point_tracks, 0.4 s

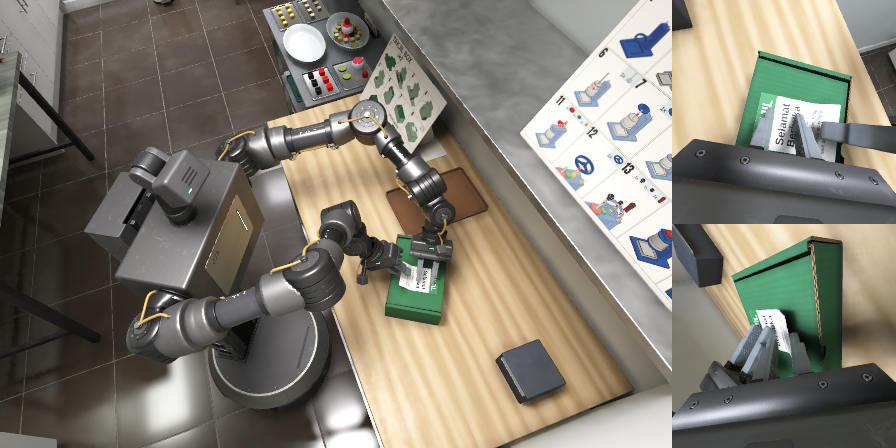R 192 138 1167, 71 49 51, -68 25 69, 18. L 255 154 1164, -7 91 40, -97 -15 17, 27. Base. Camera 1183, -9 -53 -84
0: (374.8, 252.2, 1.105)
1: (407.6, 270.1, 1.153)
2: (397.1, 272.4, 1.180)
10: (431.5, 239.4, 1.116)
11: (416.2, 275.8, 1.168)
12: (433.0, 278.6, 1.160)
base: (0.000, 0.000, 0.000)

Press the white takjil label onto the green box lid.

0: (373.6, 252.0, 1.106)
1: (406.4, 270.1, 1.154)
2: (395.8, 272.3, 1.180)
10: (429.5, 240.6, 1.124)
11: (415.7, 277.1, 1.176)
12: (432.7, 279.6, 1.166)
base: (0.000, 0.000, -0.001)
